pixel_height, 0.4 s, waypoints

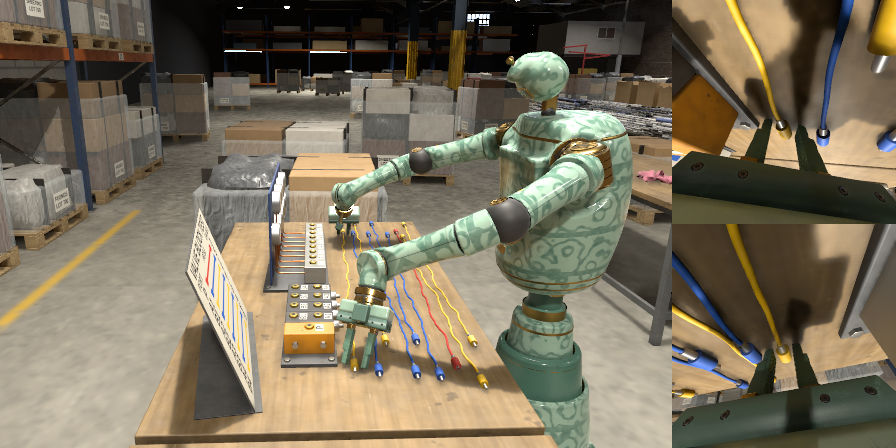R 33 594 1917, -1 81 58, -100 0 -2, 24. L 46 594 995, -23 82 -52, 92 1 -40, 33. Base. Camera 610, 0 28 96, 100 -1 0

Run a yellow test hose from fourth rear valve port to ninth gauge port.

R342230013499500499476 L354362010500500500467 B500500500
